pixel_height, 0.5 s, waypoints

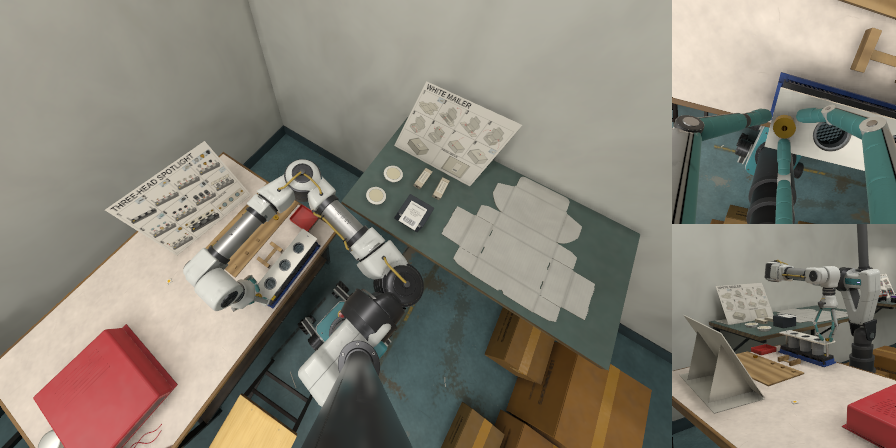R -284 858 45, 0 100 0, 76 0 65, 32, tips 0 -22 200, 19 11 199, -19 11 200. Base. Camera 987, 0 93 36, 100 0 0

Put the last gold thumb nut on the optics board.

R257296128500596500475t500508500i494496500m505497499
